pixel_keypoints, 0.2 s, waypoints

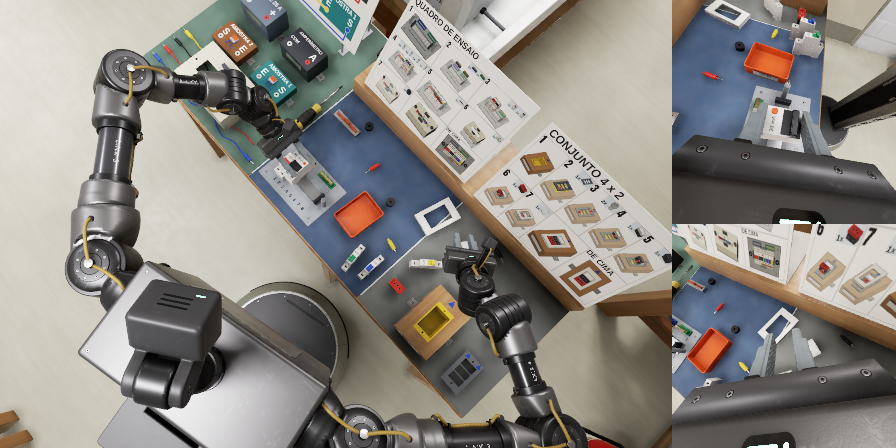R 318 38 1140, 11 -53 84, 99 14 -4, 24. L -98 -157 1243, 51 67 54, -73 67 -14, 45. Base. Camera 2184, 0 -21 -98

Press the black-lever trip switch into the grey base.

R632565500 L439371538456430536470412535
